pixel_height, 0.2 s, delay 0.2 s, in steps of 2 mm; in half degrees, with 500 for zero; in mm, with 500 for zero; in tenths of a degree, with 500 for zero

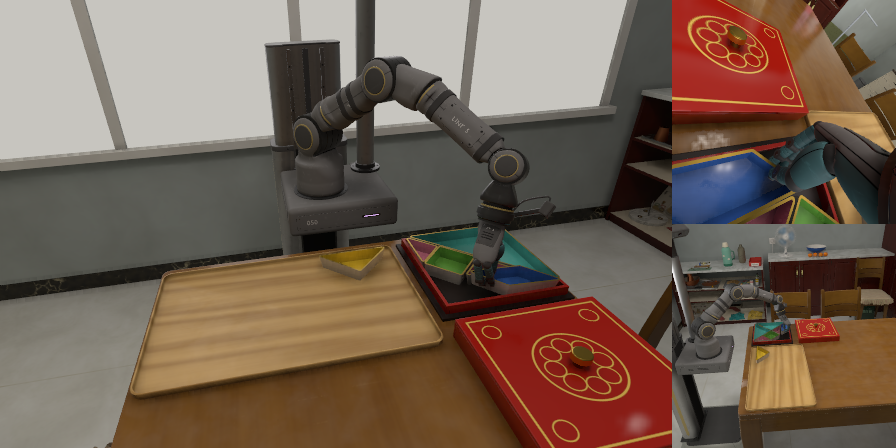R 277 484 647, 18 97 17, -64 24 -73, 0, tips 13 32 104, 22 41 105, 7 43 104. Base. Camera 1324, -2 48 88, 100 4 0

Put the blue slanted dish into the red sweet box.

R487282414498499495500t505530484i494488494m497489493 B500500500
